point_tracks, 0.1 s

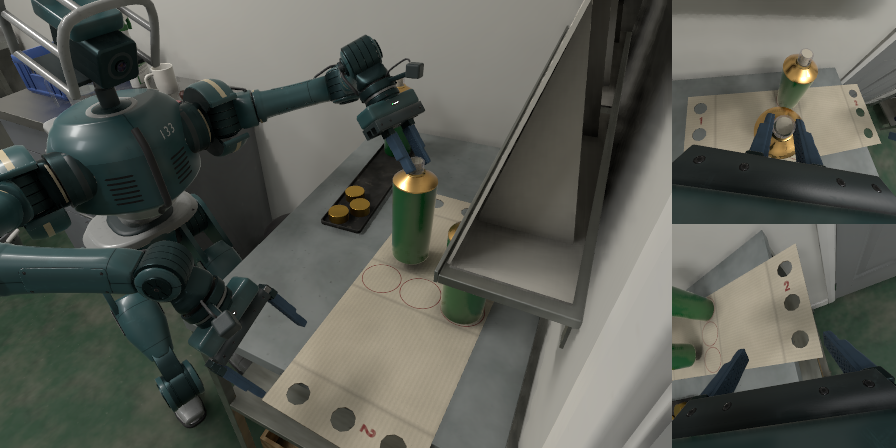R -87 192 648, 63 63 45, -48 77 -42, 105. L 142 -110 778, 47 88 3, -78 43 -45, 27. Base. Camera 656, -6 -78 -63
0: (215.8, 308.3, 0.594)
1: (298.3, 316.3, 0.674)
2: (252.9, 391.7, 0.622)
10: (383.3, 101.4, 0.774)
11: (405.5, 166.3, 0.767)
12: (424.1, 156.5, 0.789)
base: (0.000, 0.000, 0.000)

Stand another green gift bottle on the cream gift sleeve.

0: (215.6, 308.0, 0.594)
1: (298.1, 316.1, 0.674)
2: (252.7, 391.5, 0.622)
10: (383.5, 102.2, 0.770)
11: (408.0, 166.3, 0.765)
12: (422.6, 158.6, 0.781)
